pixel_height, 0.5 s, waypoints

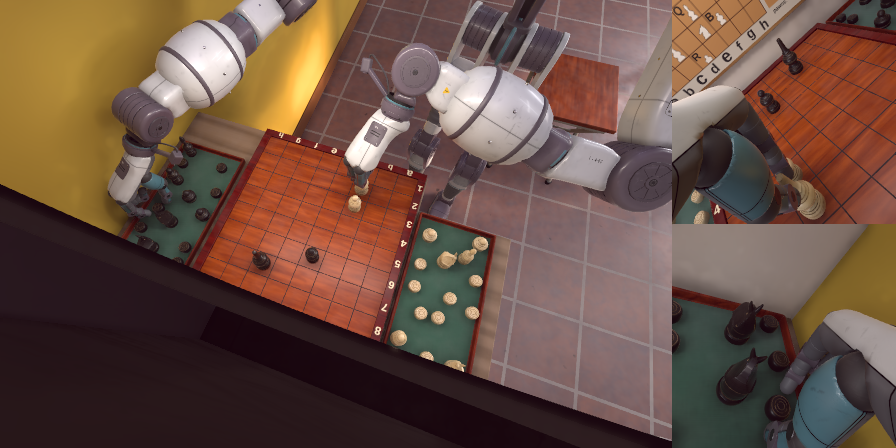R -472 726 352, -1 100 -1, -76 -2 -65, 20, tips 21 30 153, 22 86 155, 9 54 93. L 51 643 384, 0 100 0, 57 0 82, 0, tips 22 -41 153, 24 -69 156, 9 -55 83. Base. Camera 754, -1 93 38, 100 1 0

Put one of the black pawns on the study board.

R155205024500500500501t500500500i500500500m500500500 L361175109500500500499t501495499i501506498m500501501 B500500500
